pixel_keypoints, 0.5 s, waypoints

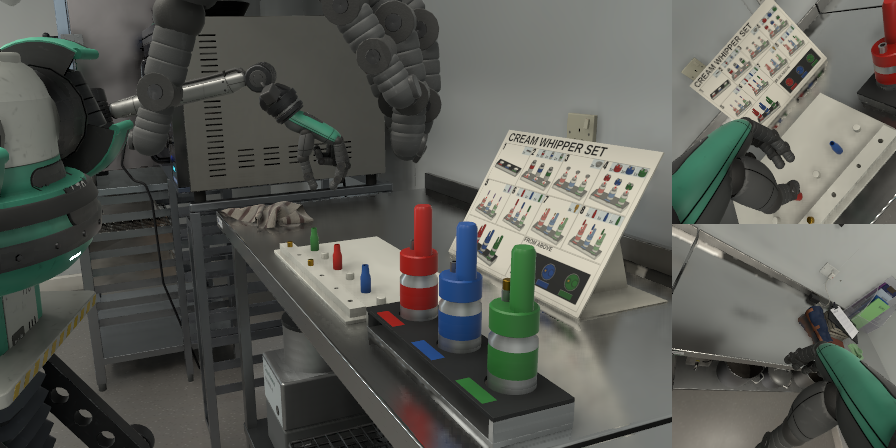R -27 -43 285, 3 97 24, 99 1 -14, 96, tips 15 -12 123, 21 106 124, 4 106 125, -13 107 122, -28 104 102. L -23 -78 1195, 3 97 24, -100 5 -5, 21, tips 15 -29 125, 24 -65 126, 6 -65 126, -10 -40 66, -21 -39 60. Base. Camera 426, -3 -97 -25

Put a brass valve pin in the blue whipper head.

R424065501 L470403570462492570482491568t500500500i500500500m500500500r500500500l500500500
